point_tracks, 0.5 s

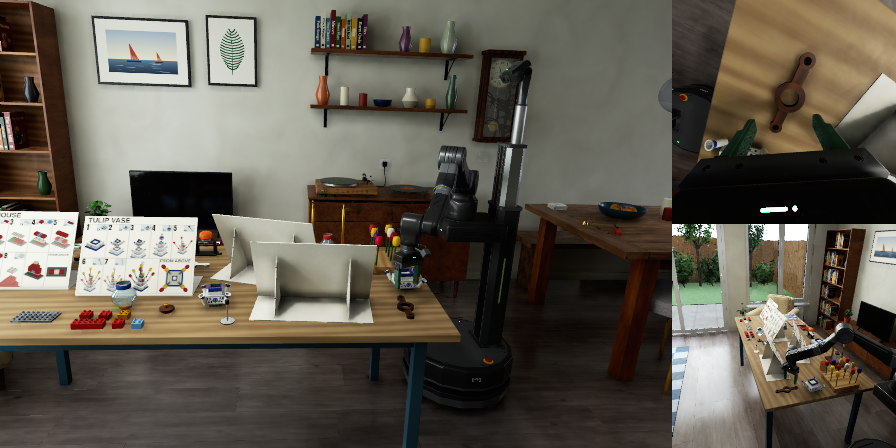R 258 215 1647, -4 96 27, -82 13 -56, 81. Base. Camera 732, 3 -96 -27
0: (408.3, 251.0, 1.614)
1: (415.7, 279.3, 1.675)
2: (395.4, 284.9, 1.619)
base: (0.000, 0.000, 0.000)

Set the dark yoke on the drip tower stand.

0: (411.6, 263.5, 1.601)
1: (418.8, 291.6, 1.663)
2: (399.0, 297.9, 1.604)
